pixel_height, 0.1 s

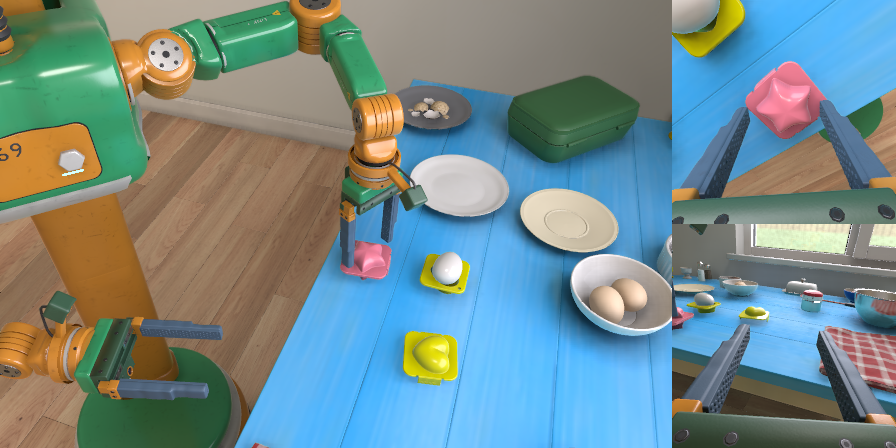R -153 572 376, 100 -1 -6, -6 0 -100, 68. L 50 609 603, -1 100 0, -75 -1 -66, 71. Camera 656, 0 68 73, 100 0 0

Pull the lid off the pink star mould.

R204359084500500500500 L367250038499500499497
